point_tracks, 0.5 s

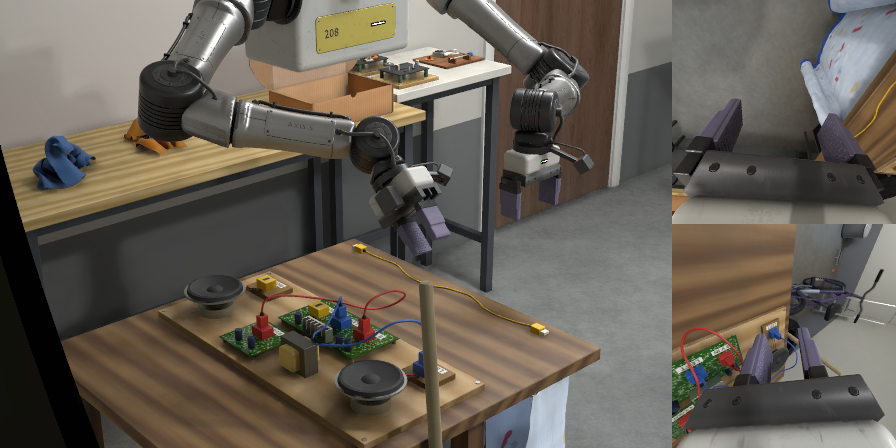R 141 23 1625, 47 84 -26, 59 -52 -62, 34. L 347 -37 1913, 2 92 38, -76 26 -60, 94. Base. Camera 807, -2 -92 -38
0: (389.6, 172.7, 1.656)
1: (416.3, 247.1, 1.641)
2: (439.1, 229.1, 1.608)
10: (531.9, 138.6, 1.868)
11: (507.9, 210.7, 1.879)
12: (549.1, 194.6, 1.947)
base: (0.000, 0.000, 0.000)

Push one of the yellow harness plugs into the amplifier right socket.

0: (430.8, 181.1, 1.665)
1: (458.0, 254.1, 1.636)
2: (486.3, 233.9, 1.621)
10: (531.9, 138.6, 1.868)
11: (507.8, 210.7, 1.879)
12: (549.1, 194.7, 1.947)
